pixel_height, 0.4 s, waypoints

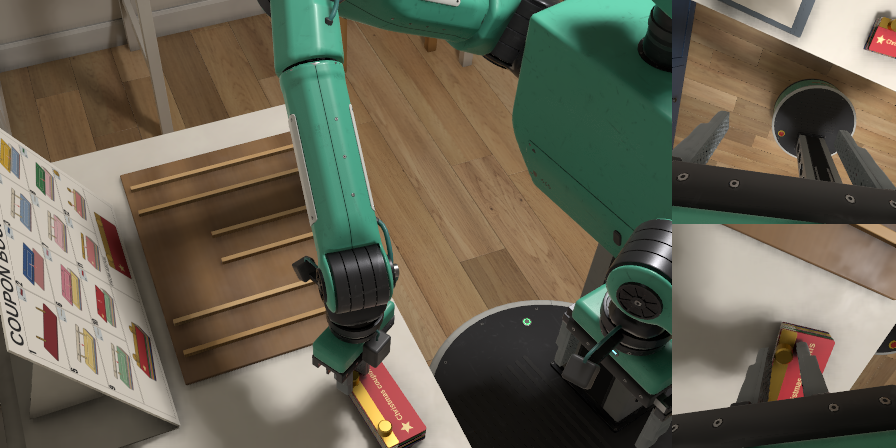R 22 1018 636, 0 100 1, 61 -1 79, 27. L 282 826 492, 0 100 0, -55 0 84, 110. Base. Camera 1059, 0 75 66, 100 0 0

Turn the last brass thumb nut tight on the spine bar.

R352372045500403499500 L604393233 B500500500
